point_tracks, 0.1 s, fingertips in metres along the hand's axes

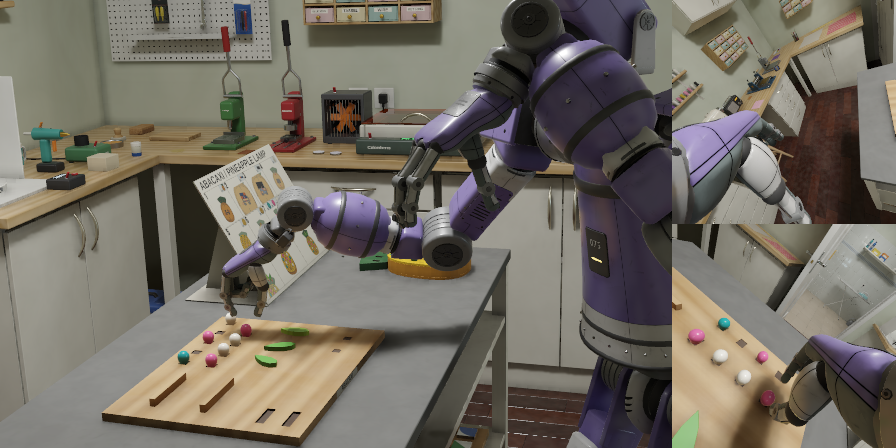R -172 163 1903, 4 96 26, -98 -1 19, 19, tips 15 23 124, 15 70 125, 6 44 74, -10 40 66. L 129 -19 1160, 4 97 26, 93 -13 35, 96, tips 15 12 123, 21 -106 124, 4 -106 125, -13 -107 122. Base. Camera 1569, -4 -96 -26
0: (240.0, 248.3, 1.872)
1: (254.2, 309.0, 1.900)
2: (234.5, 308.6, 1.907)
3 thumb: (0.015, 0.023, 0.124)
4 index: (0.015, 0.070, 0.125)
5 middle: (0.006, 0.044, 0.074)
6 ring: (-0.010, 0.040, 0.066)
10: (445.1, 103.1, 1.129)
11: (490.0, 200.4, 1.180)
12: (400.9, 212.8, 1.139)
13 thumb: (0.015, 0.012, 0.123)
14 index: (0.021, -0.106, 0.124)
15 middle: (0.004, -0.106, 0.125)
16 ring: (-0.013, -0.107, 0.122)
base: (0.000, 0.000, 0.000)

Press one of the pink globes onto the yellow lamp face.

0: (240.4, 249.4, 1.873)
1: (254.2, 310.2, 1.901)
2: (234.6, 309.7, 1.908)
3 thumb: (0.014, 0.023, 0.124)
6 ring: (-0.010, 0.041, 0.066)
10: (445.3, 103.0, 1.129)
11: (490.2, 200.2, 1.180)
12: (401.0, 212.6, 1.139)
